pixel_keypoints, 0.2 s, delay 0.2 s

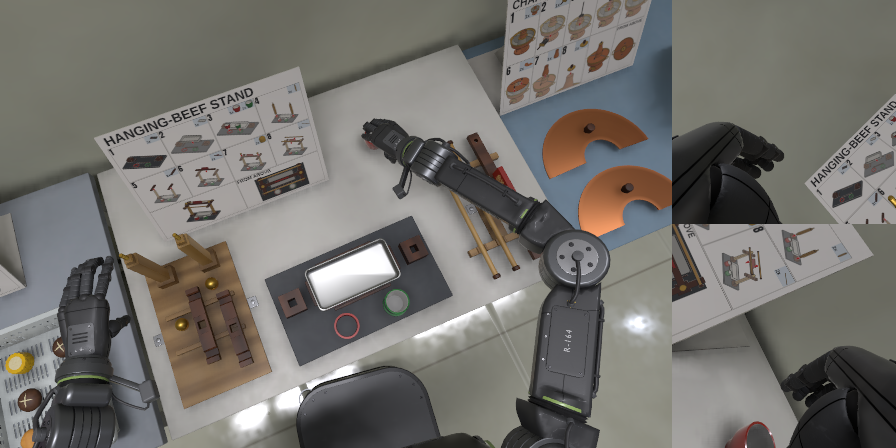R 99 -174 1025, -4 -2 100, -73 -68 -5, 74, tips 13 -4 105, 17 82 106, 3 83 105, -10 84 102, -23 83 89. L -331 102 676, -10 -34 94, 13 93 35, 81, tips 13 10 103, 18 -89 104, 3 -89 105, -11 -90 102, -24 -88 86. Base. Camera 1047, 0 -28 -96

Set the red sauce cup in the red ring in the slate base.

R544345511551383509528338511i500503499m501500500r500500500l500500500 L246668500290642500270555500 B500500500
